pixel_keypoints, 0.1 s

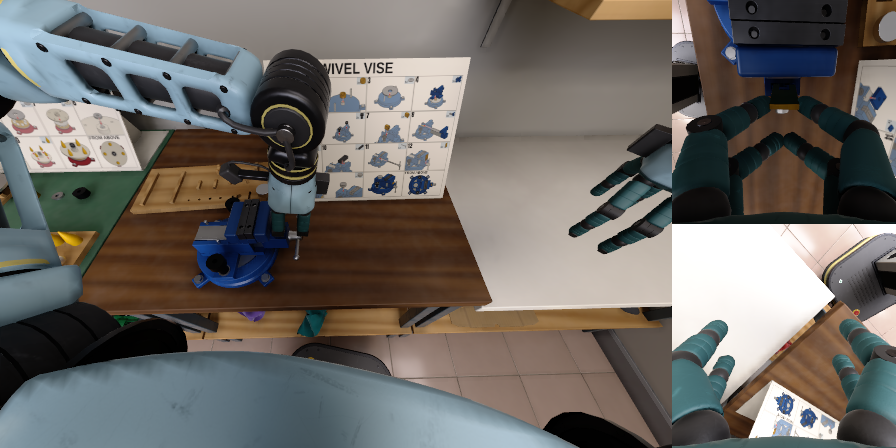R 407 -14 339, 0 56 83, -72 58 -39, 96, tips 19 -56 131, 19 56 131, -19 56 131, -19 -57 131. L -78 -9 402, -18 47 87, -2 -88 47, 19, tips 19 18 130, 19 -17 131, -19 -7 127, -19 7 127. Base. Camera 454, 0 -56 -83

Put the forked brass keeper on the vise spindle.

R867386499775454502755521496t500500500i500501500m500500500r500500500 L457429504457484494456501512t500491497i500512496m500501500r500499499 B500500500
